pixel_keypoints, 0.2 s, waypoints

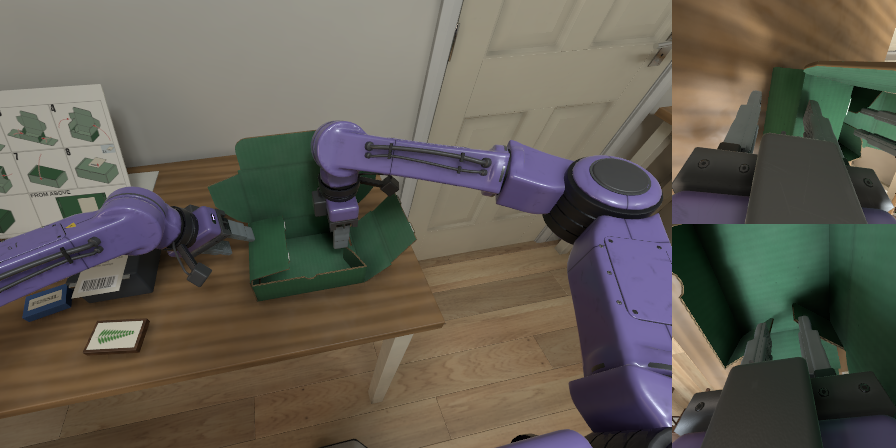R 5 20 640, 0 65 76, -20 -75 63, 33. L -196 33 626, 40 18 90, 84 -47 -28, 49. Base. Camera 570, 0 -65 -76

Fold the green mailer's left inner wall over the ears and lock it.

R502452513504531510499502510 L382524521421529548392541518 B500500500
